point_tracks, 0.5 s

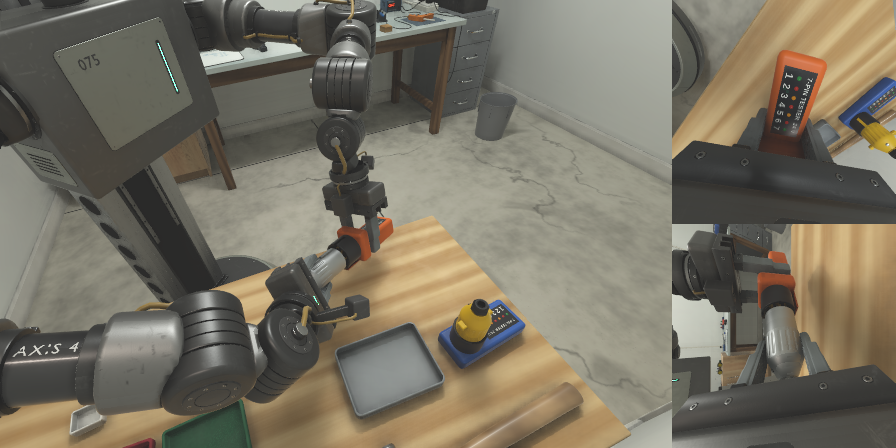R -31 85 543, 17 -26 95, 46 87 16, 44. L 52 35 629, 20 88 43, 75 14 -65, 46. Camera 554, -7 -71 -70
0: (296.7, 310.6, 0.429)
1: (307.7, 257.1, 0.538)
2: (325.5, 289.4, 0.548)
10: (350.5, 183.7, 0.578)
11: (375.8, 244.4, 0.608)
12: (348.6, 238.3, 0.651)

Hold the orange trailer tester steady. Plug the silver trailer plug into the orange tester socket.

0: (302.9, 304.1, 0.437)
1: (313.9, 255.0, 0.546)
2: (328.7, 282.0, 0.555)
10: (350.3, 183.3, 0.577)
11: (373.4, 243.5, 0.611)
12: (350.5, 238.4, 0.647)
